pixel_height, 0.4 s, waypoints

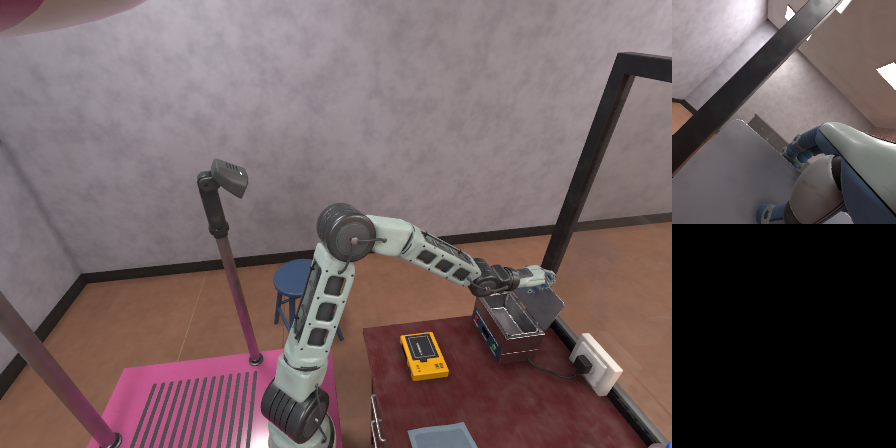R 554 706 722, 64 76 7, 76 -65 9, 36, tips 13 15 105, 20 64 106, 5 63 105, -8 34 55, -18 32 50. Camera 911, -3 54 84, 100 5 0

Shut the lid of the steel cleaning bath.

R535284210500500500492t500507499i500496500m500497500r500500499l501500499
